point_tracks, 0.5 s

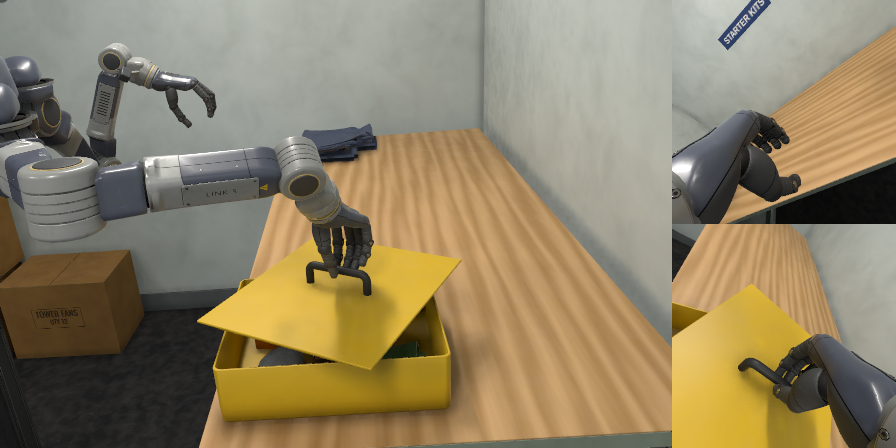R 1 72 1030, 7 92 37, 45 -36 82, 8, tips 15 37 124, 22 60 125, 4 59 125, -13 58 122, -28 57 109. L -344 -267 1551, 41 83 37, -91 41 8, 46, tips 15 -16 124, 21 -77 126, 4 -78 126, -13 -78 121, -28 -80 109. Base. Camera 639, -8 -92 -38
0: (330.0, 198.2, 0.986)
1: (331.8, 269.6, 1.019)
2: (339.2, 262.6, 1.042)
3: (0.015, 0.037, 0.124)
4: (0.022, 0.060, 0.125)
5: (0.004, 0.059, 0.125)
6: (-0.013, 0.058, 0.122)
7: (-0.028, 0.057, 0.109)
10: (173.4, 71.8, 1.506)
11: (185.9, 121.7, 1.553)
12: (209.4, 110.6, 1.548)
13: (0.015, -0.016, 0.124)
14: (0.021, -0.077, 0.126)
15: (0.004, -0.078, 0.126)
16: (-0.013, -0.078, 0.121)
17: (-0.028, -0.080, 0.109)
base: (0.000, 0.000, 0.000)

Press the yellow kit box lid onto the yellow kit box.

0: (327.1, 198.2, 0.985)
1: (328.9, 268.1, 1.024)
2: (337.2, 263.6, 1.037)
3: (0.013, 0.070, 0.107)
4: (0.020, 0.040, 0.116)
5: (0.004, 0.048, 0.120)
6: (-0.012, 0.052, 0.119)
10: (173.2, 71.8, 1.506)
11: (185.7, 121.7, 1.553)
12: (209.2, 110.5, 1.548)
14: (0.021, -0.076, 0.125)
15: (0.004, -0.078, 0.125)
16: (-0.013, -0.078, 0.122)
